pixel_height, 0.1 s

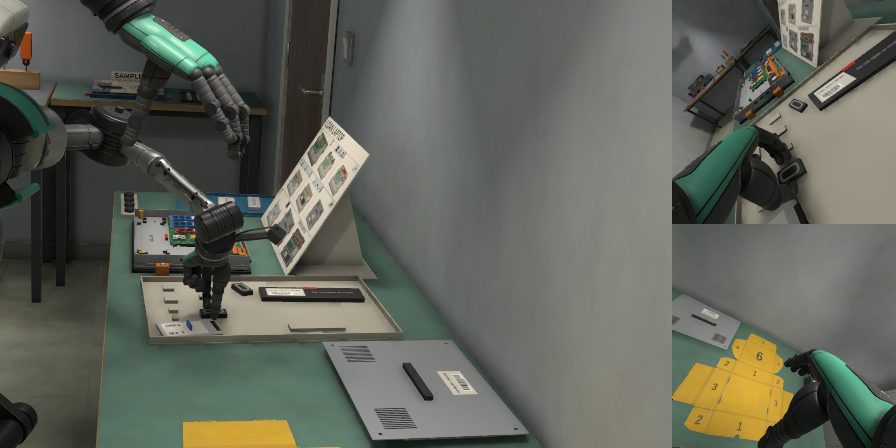R -149 216 1038, 0 100 0, 100 0 -6, 96, tips 15 -12 123, 21 106 124, 4 106 125, -13 107 122, -28 104 102. L -169 636 1632, -2 100 4, 24 4 -97, 30, tips 15 -24 125, 24 -69 125, 6 -69 125, -10 -40 67, -21 -39 60. Base. Camera 658, 2 27 96, 100 -8 0

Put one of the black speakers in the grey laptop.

R182140443 L212308019500500500493t500495500i500504500m500504500r500500500l500500500 B500500500
